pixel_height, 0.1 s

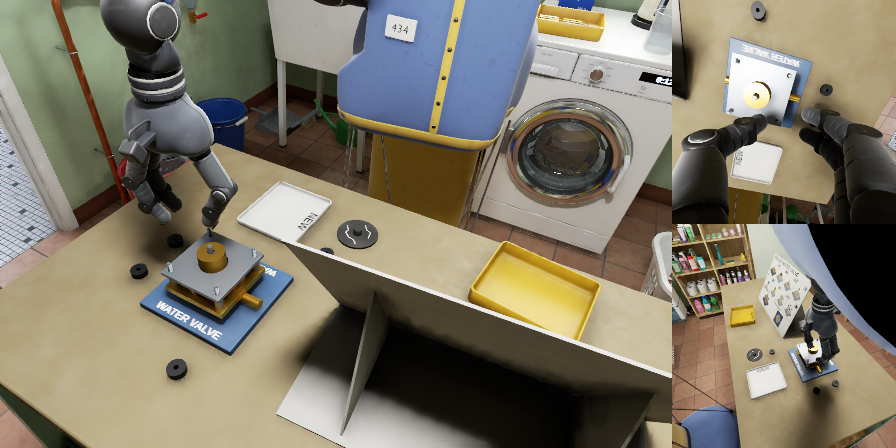R -198 417 496, -1 100 0, -96 -1 30, 44, tips 0 -34 176, 15 32 178, -15 33 178. Camera 552, 2 66 75, 100 -3 0

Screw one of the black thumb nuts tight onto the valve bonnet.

R170193134500484500500t500500500i500501500m500500500
